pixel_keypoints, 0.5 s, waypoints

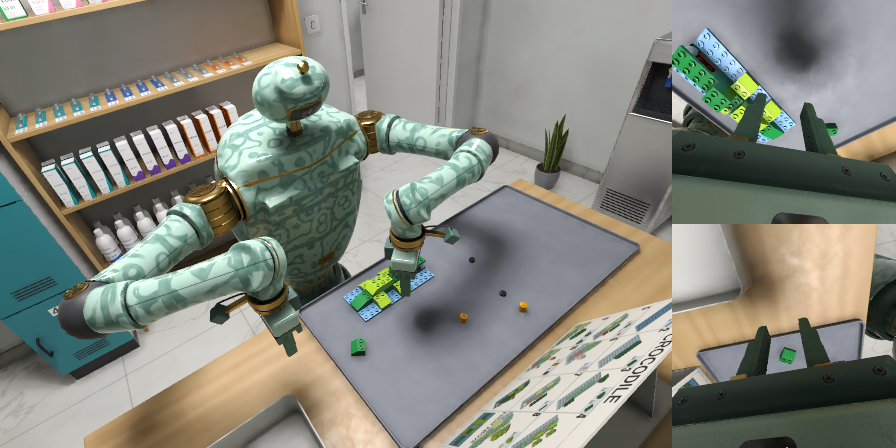R -96 222 704, 13 77 62, -56 -46 69, 35. L 157 128 815, 12 76 63, -30 64 -71, 42. Base. Camera 1542, -13 -77 -62

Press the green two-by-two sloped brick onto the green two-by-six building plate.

R361647474389723475378690477 L524589460529664460529628466
